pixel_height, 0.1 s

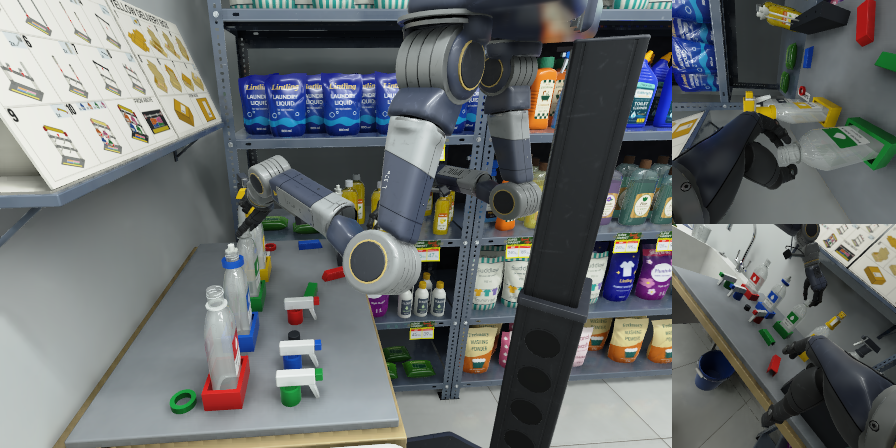R 147 418 1010, -30 94 -18, -81 -35 -47, 96, tips 14 -9 124, 24 102 126, 6 102 125, -10 40 66, -21 39 60. L -229 329 831, -65 75 14, -20 1 -98, 31, tips 15 -24 125, 24 -70 125, 6 -70 125, -10 -43 56, -22 -41 51. Base. Camera 563, 0 36 93, 100 1 0

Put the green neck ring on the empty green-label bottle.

R385231145t500500500i500501500m500500500r500500500l500500500 L244228233500500500510t500505500i500495500m500495500r500501505l500502505 B500500500
